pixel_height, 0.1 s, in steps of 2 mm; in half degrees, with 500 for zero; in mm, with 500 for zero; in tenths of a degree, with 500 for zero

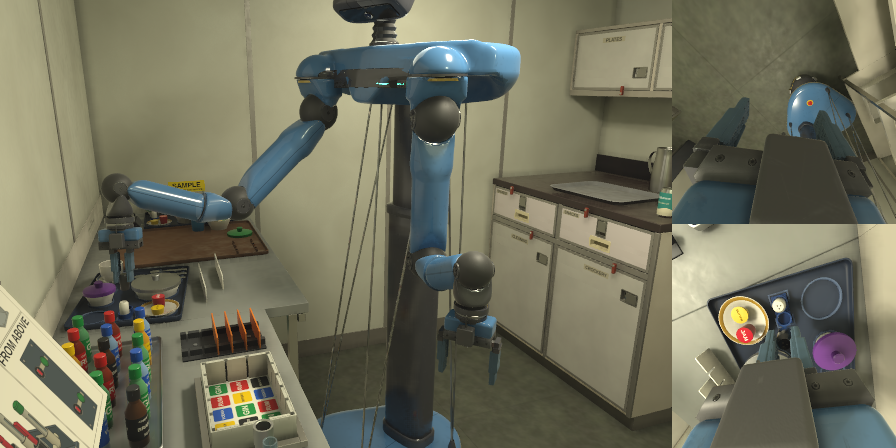R -539 465 1216, 2 99 -17, -99 0 -14, 21. L 269 580 956, 0 100 0, -88 0 47, 94. Base. Camera 1445, 0 26 96, 100 1 0

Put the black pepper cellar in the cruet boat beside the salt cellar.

R122281485499497500496 L466369433 B500500500
